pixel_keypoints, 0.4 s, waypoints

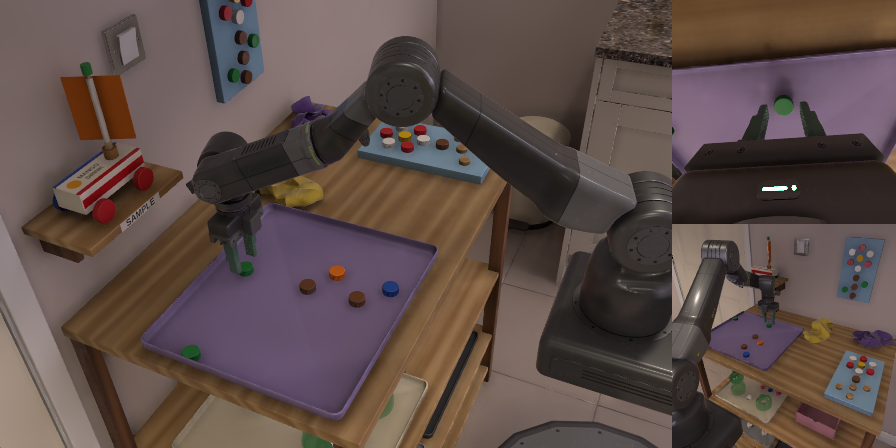R -177 65 1361, 6 79 61, 45 -56 69, 44. Base. Camera 1750, -6 -79 -61

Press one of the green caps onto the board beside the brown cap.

R400486508399575508417545507 B500500500
